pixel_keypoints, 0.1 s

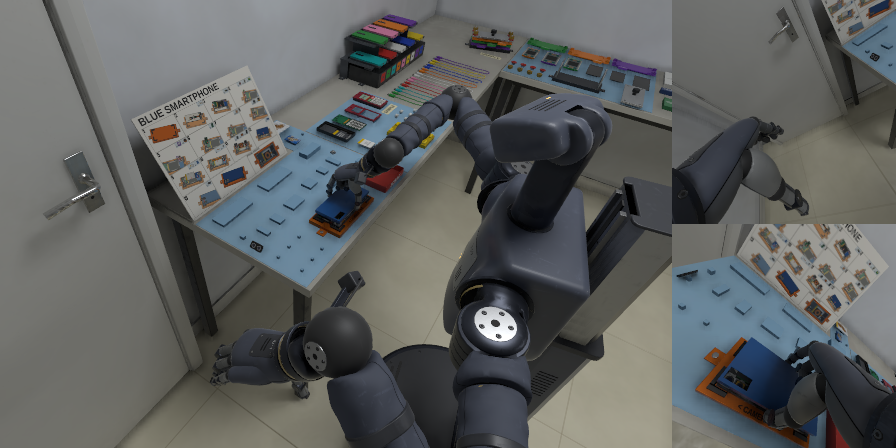R 21 -69 1161, -6 72 69, -84 -41 35, 50, tips 15 3 124, 15 92 126, 6 45 63, -10 43 56, -22 41 51. L -102 223 597, -6 72 69, 93 30 -23, 96, tips 15 12 123, 21 -106 124, 4 -106 125, -13 -107 122, -28 -104 102. Base. Camera 800, 7 -72 -69

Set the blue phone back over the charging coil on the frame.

R510413500515469503498458498t500512500i500488500m500500500r500500500l501499501 B500500500
